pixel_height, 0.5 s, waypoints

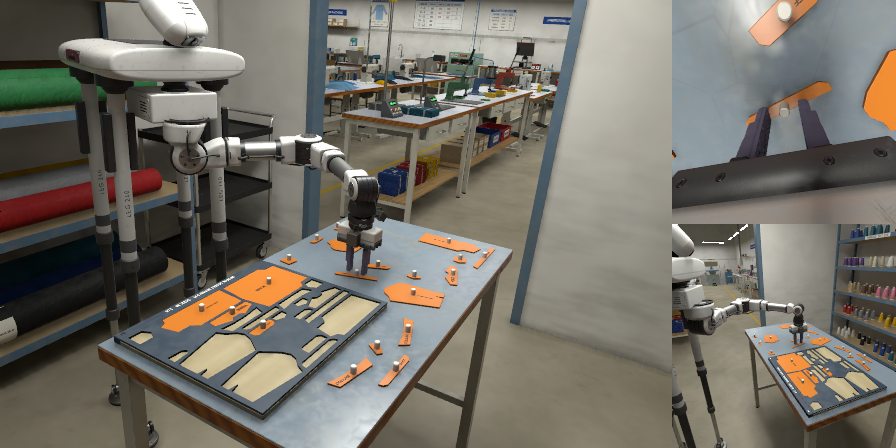R 90 594 1250, -1 100 0, 86 0 -51, 34. Base. Camera 622, 2 35 94, 100 -6 0

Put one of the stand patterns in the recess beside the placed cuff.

R356270019500500500466
